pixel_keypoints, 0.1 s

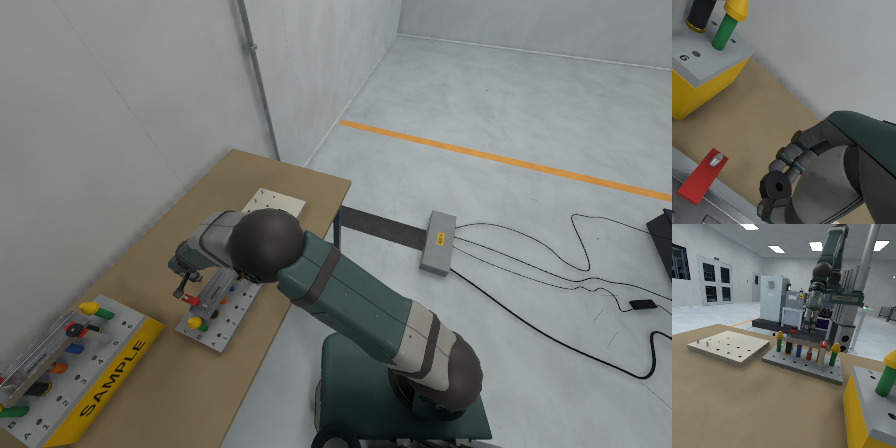R -446 165 769, 0 59 81, -91 -34 25, 24, tips 15 28 124, 24 67 125, 6 67 125. Base. Head 0 54. Camera 898, 0 -59 -81

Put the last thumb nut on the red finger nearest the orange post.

R323569468350597475342592469t502515496i499492498m500492497
